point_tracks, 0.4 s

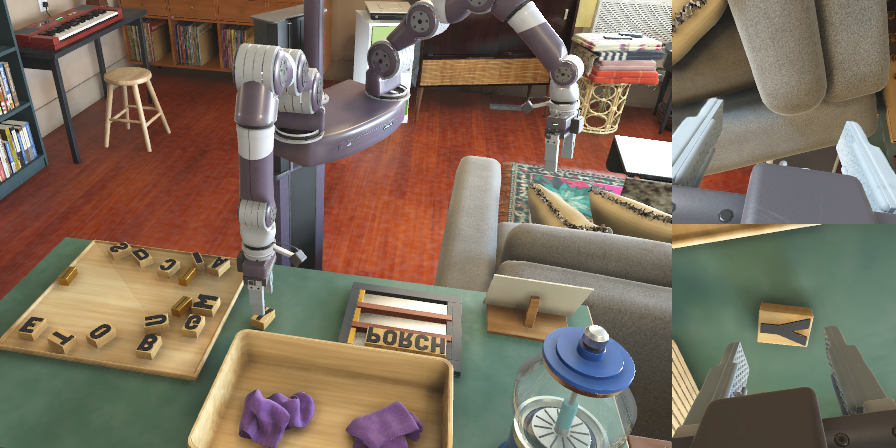R -163 163 1274, -2 84 54, 13 -53 84, 64. L 565 -163 1470, 9 89 45, -64 40 -66, 94. Base. Camera 895, 3 -84 -54
0: (258.3, 252.9, 1.209)
1: (256.2, 309.9, 1.239)
2: (265.3, 285.5, 1.309)
10: (562.2, 112.6, 1.416)
11: (549.1, 166.3, 1.433)
12: (566.7, 151.6, 1.507)
base: (0.000, 0.000, 0.000)

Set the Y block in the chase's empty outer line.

0: (258.1, 253.8, 1.210)
1: (250.5, 309.5, 1.243)
2: (270.3, 287.4, 1.307)
